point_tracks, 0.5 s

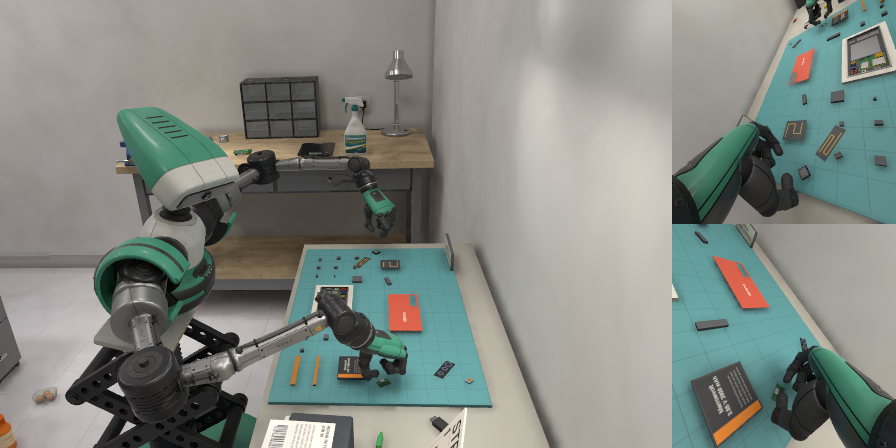R 96 313 1090, 4 91 40, 89 -21 39, 7, tips 18 31 106, 18 63 108, 6 44 74, -10 40 66, -22 39 59. L 125 34 1610, 4 91 40, -57 -31 76, 16, tips 17 -25 107, 17 -69 107, 6 -44 74, -10 -40 66, -21 -39 60. Base. Camera 752, -4 -91 -40
0: (381.6, 326.5, 1.042)
1: (376.3, 377.5, 1.085)
2: (387.6, 373.3, 1.096)
3: (0.018, 0.031, 0.106)
4: (0.018, 0.063, 0.108)
5: (0.006, 0.044, 0.074)
6: (-0.010, 0.040, 0.066)
7: (-0.022, 0.039, 0.059)
10: (375.9, 197.2, 1.561)
11: (372.5, 232.2, 1.623)
12: (380.0, 236.1, 1.596)
13: (0.017, -0.025, 0.107)
14: (0.017, -0.069, 0.107)
15: (0.006, -0.044, 0.074)
16: (-0.010, -0.040, 0.066)
17: (-0.021, -0.039, 0.060)
base: (0.000, 0.000, 0.000)

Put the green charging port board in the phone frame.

0: (381.4, 327.1, 1.043)
1: (376.1, 378.2, 1.086)
2: (387.5, 373.8, 1.097)
4: (0.017, 0.062, 0.108)
7: (-0.021, 0.040, 0.059)
10: (375.9, 197.2, 1.561)
11: (372.6, 232.3, 1.623)
12: (380.0, 236.2, 1.596)
14: (0.017, -0.068, 0.108)
